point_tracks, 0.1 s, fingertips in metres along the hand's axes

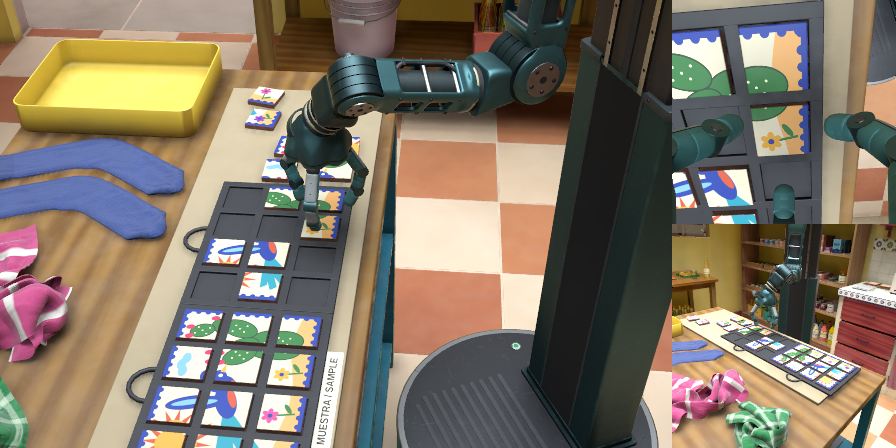R -22 -31 1308, 3 77 64, 75 40 -52, 70, tips 0 -43 152, 37 22 152, -37 22 152. Base. Camera 879, -3 -77 -64
0: (317.2, 136.8, 1.231)
1: (298.8, 191.3, 1.331)
2: (343.0, 214.6, 1.285)
3 thumb: (0.000, -0.043, 0.152)
4 index: (0.037, 0.022, 0.152)
5 middle: (-0.037, 0.022, 0.152)
base: (0.000, 0.000, 0.000)

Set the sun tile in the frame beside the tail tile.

0: (321.3, 119.2, 1.263)
1: (306.4, 171.6, 1.367)
2: (343.0, 198.1, 1.312)
3 thumb: (0.000, -0.044, 0.152)
4 index: (0.038, 0.022, 0.152)
